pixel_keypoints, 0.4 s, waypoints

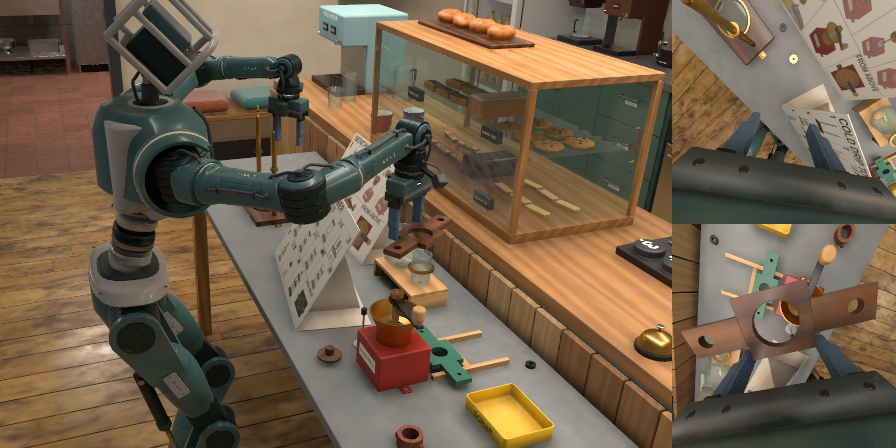R 149 7 1555, -3 91 41, -60 31 -74, 83. L -136 -245 2079, -2 91 42, 86 24 -45, 65. Base. Camera 982, 3 -91 -42

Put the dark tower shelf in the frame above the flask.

R572425500579493497556513503 L452311500 B468560501
